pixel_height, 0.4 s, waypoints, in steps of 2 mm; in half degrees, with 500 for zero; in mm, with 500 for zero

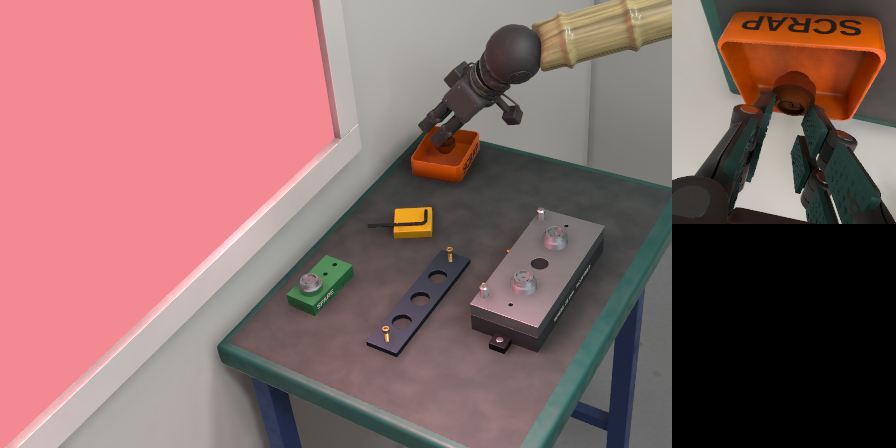R 62 871 1324, -48 76 43, -67 0 -74, 26. Camera 1746, -8 62 78, 99 13 0

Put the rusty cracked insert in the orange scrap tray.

R441134427500499499474
